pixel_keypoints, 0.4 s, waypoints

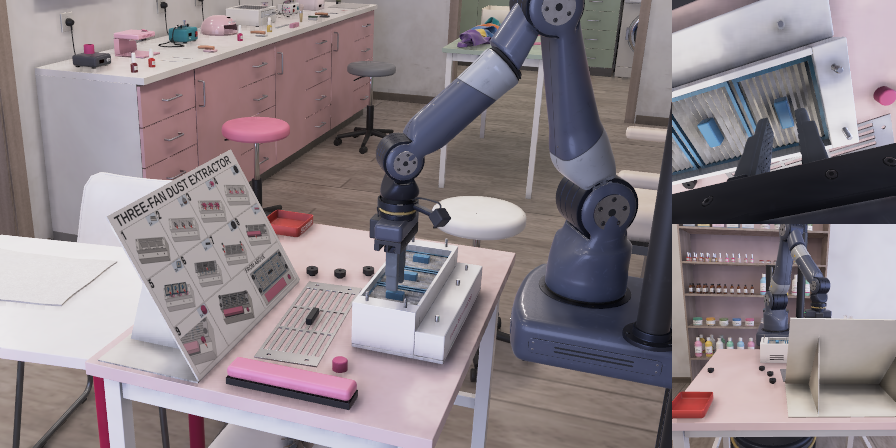R 103 97 1460, -1 93 36, -35 33 -88, 26. Base. Camera 718, 2 -94 -35

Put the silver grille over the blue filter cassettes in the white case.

R526466511532548522516574498 B500500500
